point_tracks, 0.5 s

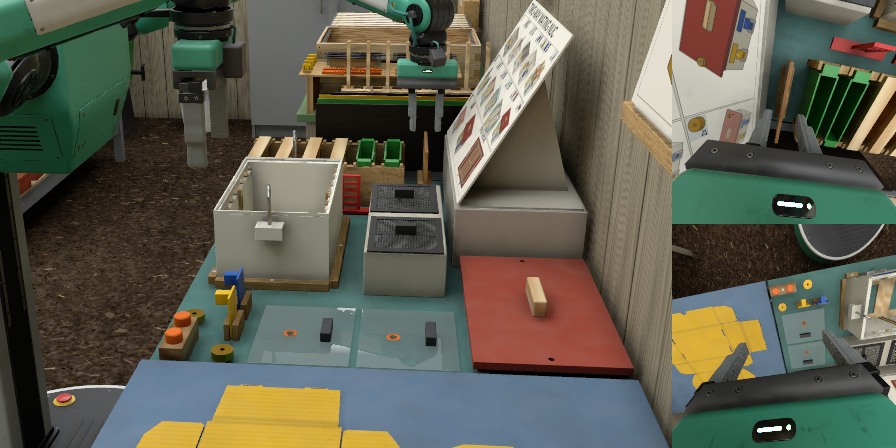R -147 -96 1009, 0 93 37, 8 -36 93, 110. L 170 -190 1653, 0 93 36, -100 -2 7, 36. Base. Camera 1344, 0 -93 -36
0: (202.4, 35.8, 0.965)
1: (195.3, 156.6, 0.949)
2: (219.3, 125.6, 1.069)
10: (426.4, 60.3, 1.609)
11: (409.6, 123.1, 1.655)
12: (439.0, 123.6, 1.651)
base: (0.000, 0.000, 0.000)

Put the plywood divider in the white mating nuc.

0: (202.6, 35.8, 0.965)
1: (195.3, 156.5, 0.949)
2: (219.4, 125.6, 1.069)
10: (427.0, 76.1, 1.617)
11: (410.3, 138.2, 1.663)
12: (439.5, 138.7, 1.658)
